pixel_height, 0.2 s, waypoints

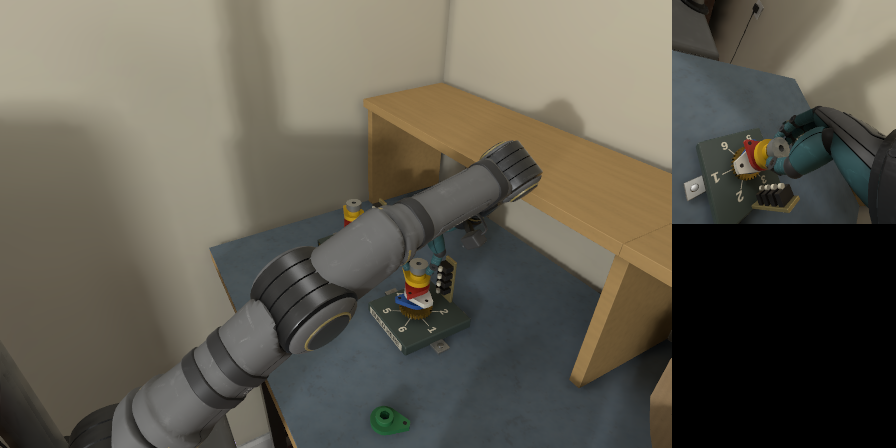R 112 464 569, 0 100 0, -83 0 56, 22, tips 13 21 104, 20 56 105, 5 57 105. Base. Camera 584, -2 55 83, 100 4 0

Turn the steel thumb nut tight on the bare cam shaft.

R418264121500550499485t502516495i499491498m500492497 B500500500
